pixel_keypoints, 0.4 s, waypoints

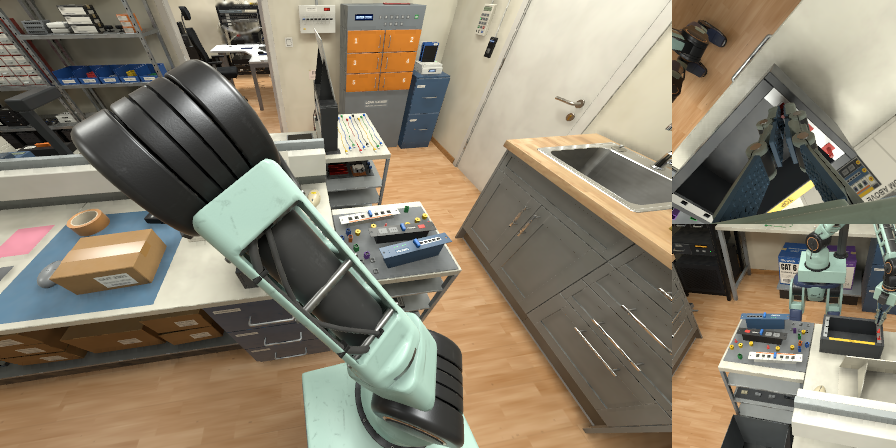R -280 85 664, 0 69 72, -92 -28 27, 4. Base. Camera 675, 0 -69 -72

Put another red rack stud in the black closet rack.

R392501503408543504404540501 B500500500
